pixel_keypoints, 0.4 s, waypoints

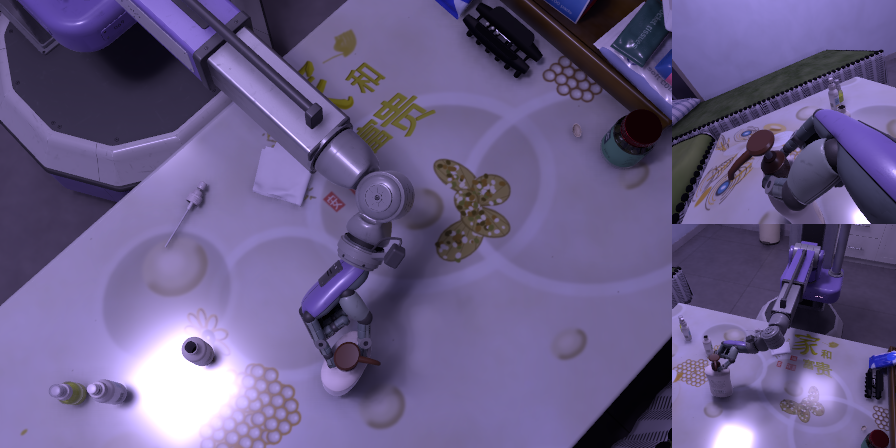R 7 182 1070, 24 92 30, -96 26 -4, 10, tips 19 22 122, 16 62 122, 7 32 70, -8 29 64, -17 31 56. Camera 1249, 0 -26 -96

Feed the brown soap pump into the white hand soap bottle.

R514575507514695505500693508t500537485i506467485m500500500r500500499l500500501
